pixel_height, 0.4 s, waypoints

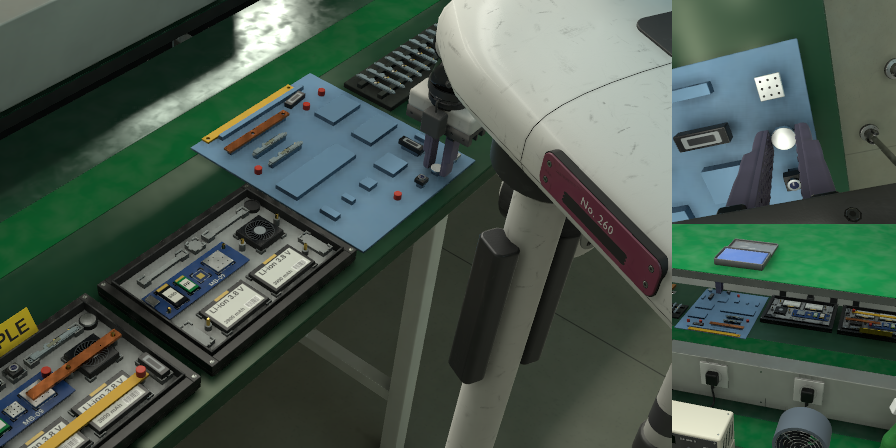R 231 1019 1287, 0 100 1, 78 1 -63, 19. Base. Camera 1040, 5 67 74, 100 -7 0

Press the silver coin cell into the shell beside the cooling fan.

R438157030500501501481 B499500500
